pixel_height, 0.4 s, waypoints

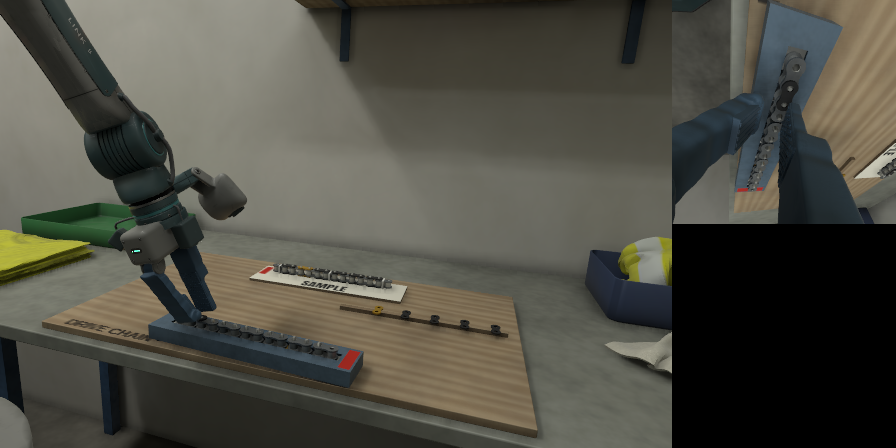R -186 273 626, 34 93 13, 33 -25 91, 20. Base. Camera 345, 1 22 98, 100 -5 0

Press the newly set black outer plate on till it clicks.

R201311060500500499500 B500500500
